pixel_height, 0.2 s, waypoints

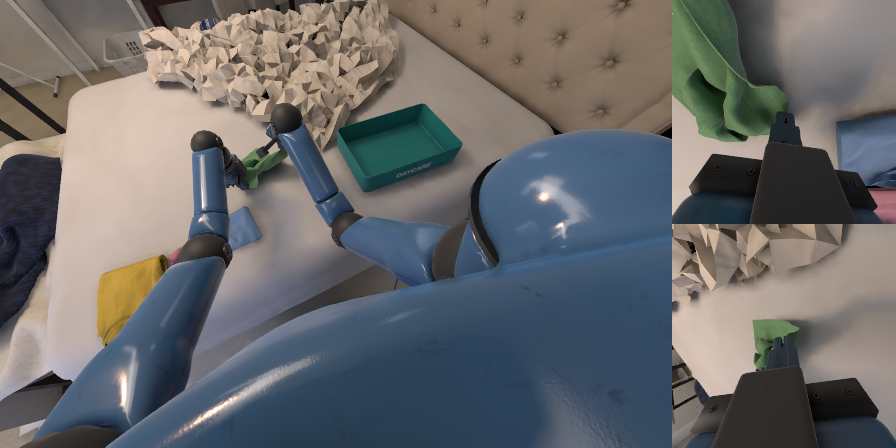R -182 547 602, -27 82 51, 79 49 -37, 2. L -335 655 512, 7 99 15, 10 14 -99, 2. Base. Camera 691, 0 88 48, 100 0 0

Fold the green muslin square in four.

R282144144500500500498 L243183046502498500503 B500500500
